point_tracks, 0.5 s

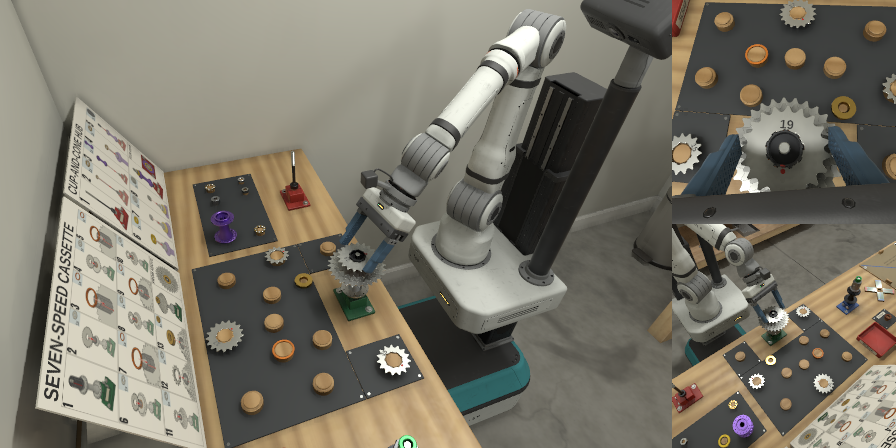R 43 56 869, -53 79 29, -50 -58 64, 78. Camera 762, 3 -75 -66
0: (391.6, 202.4, 0.834)
1: (370.5, 267.4, 0.838)
2: (343.9, 236.8, 0.901)

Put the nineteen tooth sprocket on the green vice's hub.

0: (390.9, 206.7, 0.841)
1: (368.7, 269.6, 0.847)
2: (344.8, 241.8, 0.904)
